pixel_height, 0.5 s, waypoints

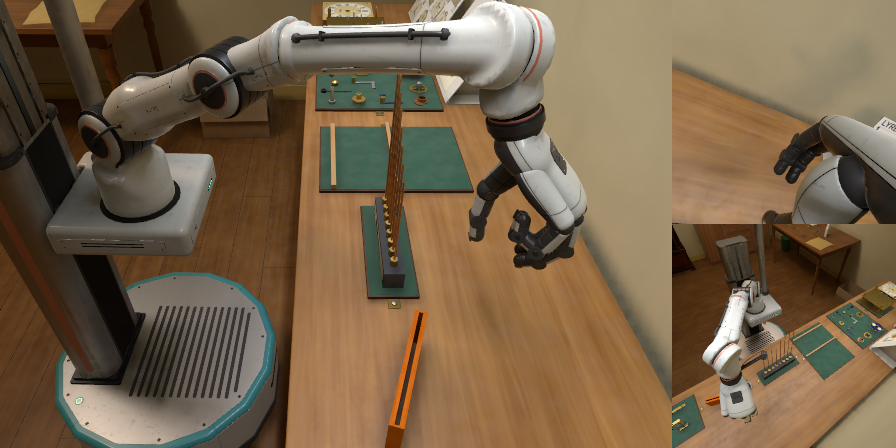R 247 506 530, -26 96 6, 92 26 -30, 49, tips 21 31 176, 34 102 178, 9 102 178, -14 57 93, -31 56 84. Base. Camera 743, 1 67 74, 100 -1 0

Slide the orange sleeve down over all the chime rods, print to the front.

R442360147542502474499t500500500i500499500r500500500l500500500 B500500500
